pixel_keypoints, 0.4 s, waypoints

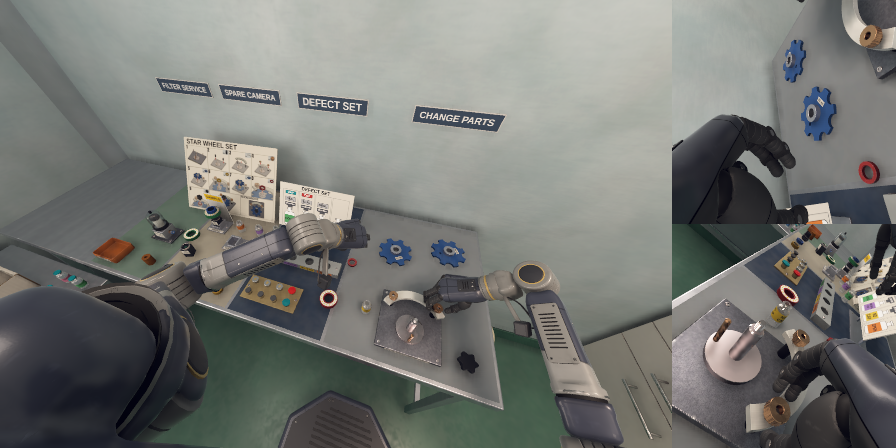R 292 236 635, -11 66 74, -96 -27 9, 36, tips 15 21 125, 23 72 125, 6 72 126, -10 40 66, -21 39 59. L 38 57 662, -8 15 99, -99 10 -9, 35, tips 15 -22 125, 24 -72 125, 7 -72 125, -10 -40 66, -21 -39 60. Base. Camera 1575, 0 -68 -73

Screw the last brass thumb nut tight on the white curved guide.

R624595504612626505590619499t500500500m500500500r500500500l500501499 L518522498503528499521525499t500500500m500500500r500501499l500500500 B500500500
